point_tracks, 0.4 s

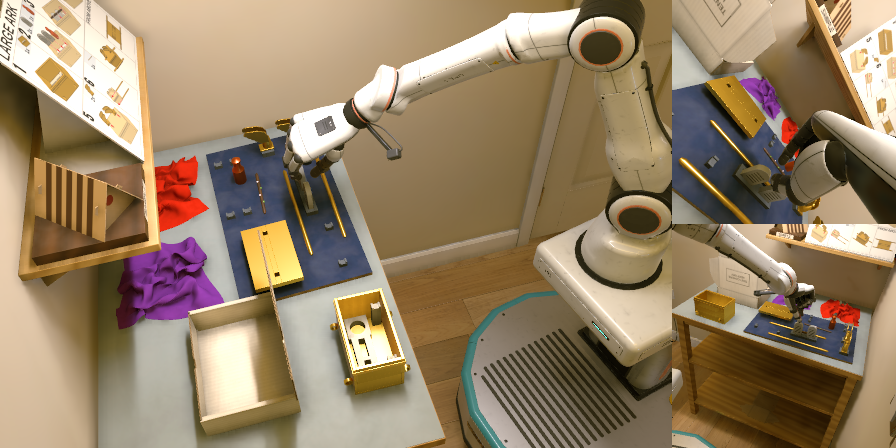R -65 -115 1447, -21 40 89, -93 19 -31, 6, tips 22 47 176, 22 87 179, 9 62 106, -14 57 94, -31 56 85. Camera 1136, -6 -65 -76
0: (315.9, 144.7, 1.340)
1: (311.5, 170.9, 1.451)
2: (300.4, 172.9, 1.443)
3: (0.022, 0.047, 0.176)
4: (0.022, 0.087, 0.179)
5: (0.009, 0.062, 0.106)
6: (-0.014, 0.057, 0.094)
7: (-0.031, 0.056, 0.085)

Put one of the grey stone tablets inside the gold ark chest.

0: (316.2, 149.2, 1.349)
1: (311.5, 175.1, 1.459)
2: (300.5, 177.0, 1.451)
4: (0.023, 0.086, 0.178)
5: (0.008, 0.062, 0.106)
6: (-0.014, 0.057, 0.093)
7: (-0.030, 0.056, 0.084)
